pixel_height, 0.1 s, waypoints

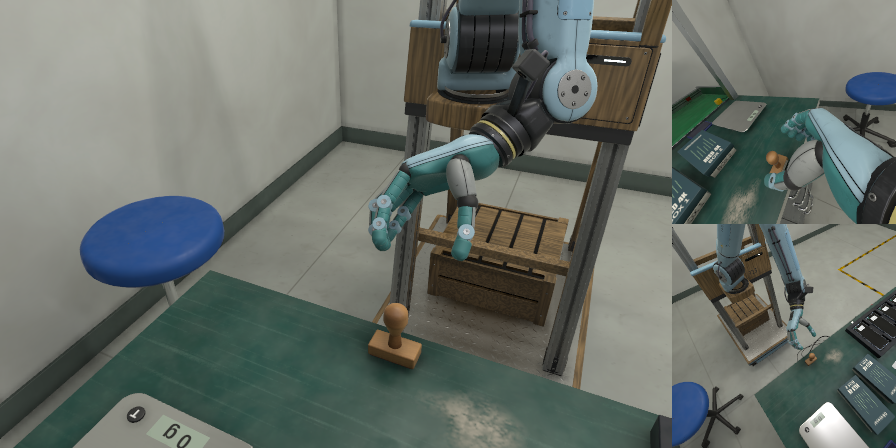R 79 316 439, -25 62 -74, -94 2 34, 70, tips 15 5 125, 21 89 126, 4 90 125, -12 90 122, -28 92 108. Camera 447, -2 55 83, 100 4 0

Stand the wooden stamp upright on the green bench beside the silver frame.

R420241123506513499499t500500500i500500500m500500500r500500500l500500500
